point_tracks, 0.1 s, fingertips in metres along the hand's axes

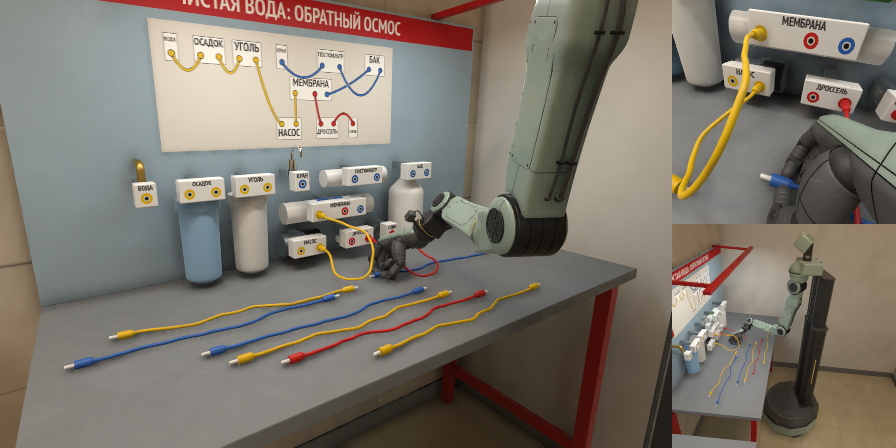R 114 145 1069, -39 92 -1, -48 -19 86, 2, tips 23 39 128, 25 69 130, 8 53 89, -13 49 79. Base. Camera 396, -1 -97 -24
0: (394.9, 235.9, 1.071)
1: (379.9, 278.3, 1.060)
2: (375.2, 275.7, 1.079)
3 thumb: (0.023, 0.039, 0.128)
4 index: (0.025, 0.069, 0.130)
5 middle: (0.008, 0.053, 0.089)
6 ring: (-0.013, 0.049, 0.079)
base: (0.000, 0.000, 0.000)

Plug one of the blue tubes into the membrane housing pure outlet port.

0: (397.3, 235.3, 1.069)
1: (381.2, 277.3, 1.057)
2: (376.9, 275.0, 1.074)
3 thumb: (0.024, 0.052, 0.123)
4 index: (0.027, 0.058, 0.124)
5 middle: (0.008, 0.052, 0.085)
6 ring: (-0.013, 0.049, 0.075)
